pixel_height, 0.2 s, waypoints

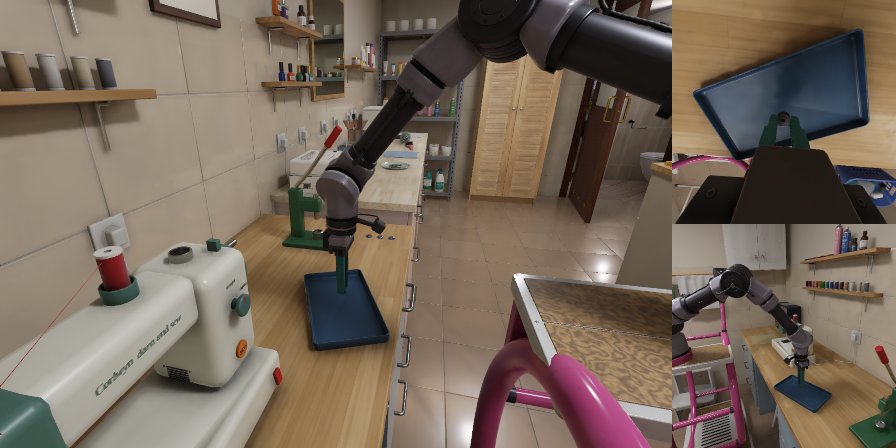R 9 432 690, 0 100 0, 26 0 97, 18. Camera 499, -1 37 93, 100 2 0

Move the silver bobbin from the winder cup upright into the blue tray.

R342284064500500500494
